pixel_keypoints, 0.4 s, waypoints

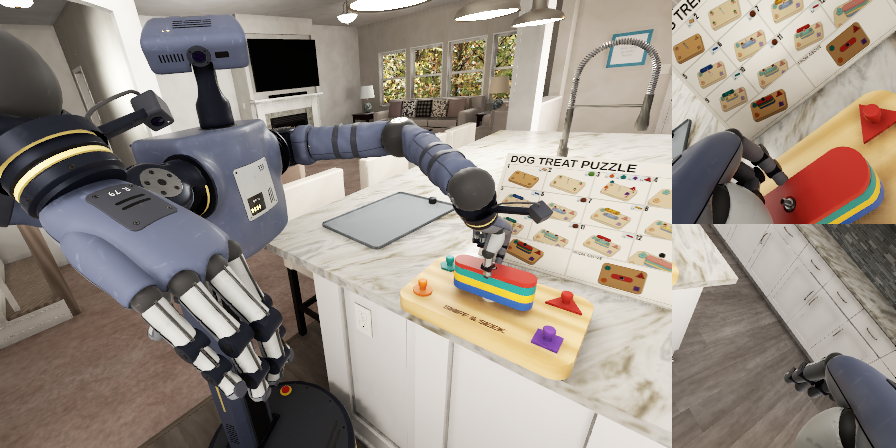R -97 92 254, 9 91 40, 94 6 -35, 96, tips 15 -12 123, 21 106 124, 4 106 125, -13 107 122, -28 104 102. L 327 87 667, 10 91 40, -70 35 -62, 25, tips 15 -19 124, 15 -75 125, 6 -45 63, -11 -43 56, -22 -42 51. Base. Camera 1409, -9 -91 -40

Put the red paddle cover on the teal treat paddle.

R331458500 L661479499650567496660551502t500504500i500496500m500500500r500500500l501501500 B500500500
